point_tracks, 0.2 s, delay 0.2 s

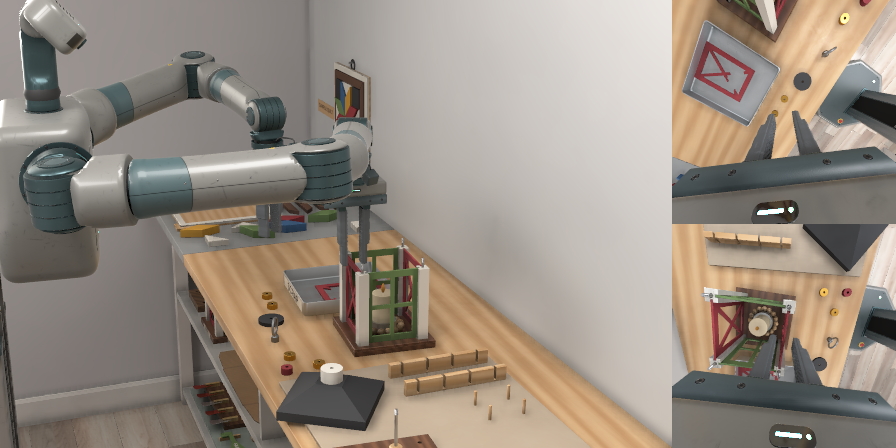R 36 70 2133, 1 95 32, -97 9 -24, 29. L -146 11 2294, 1 95 32, -57 27 -78, 31. Base. Camera 918, -1 -95 -31
0: (352.1, 201.2, 2.095)
1: (363.9, 255.7, 2.139)
2: (340.7, 258.1, 2.127)
10: (267.4, 175.7, 2.256)
11: (261.9, 231.1, 2.274)
12: (276.2, 224.9, 2.314)
base: (0.000, 0.000, 0.000)

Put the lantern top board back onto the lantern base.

0: (355.3, 196.8, 2.037)
1: (366.9, 252.5, 2.084)
2: (344.1, 255.8, 2.067)
10: (267.3, 175.7, 2.256)
11: (261.8, 231.1, 2.274)
12: (276.1, 224.8, 2.314)
